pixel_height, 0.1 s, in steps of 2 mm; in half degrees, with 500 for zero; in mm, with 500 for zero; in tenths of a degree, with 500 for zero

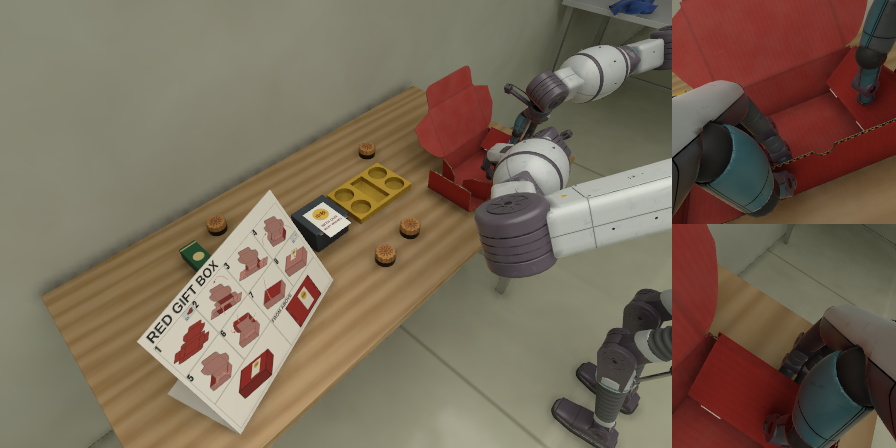R 548 858 1156, -27 96 -8, 61 24 76, 37, tips 24 31 153, 30 89 154, 6 88 154. L 468 858 999, 18 96 19, 67 2 -74, 0, tips 22 -52 150, 30 -69 153, 5 -69 153. Base. Camera 1697, -3 72 69, 100 4 0

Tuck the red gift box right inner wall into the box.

R513146416506484494504t497496501i500499500m499500501 L500179414499500500500t503475489i499519492m501507497 B500500500
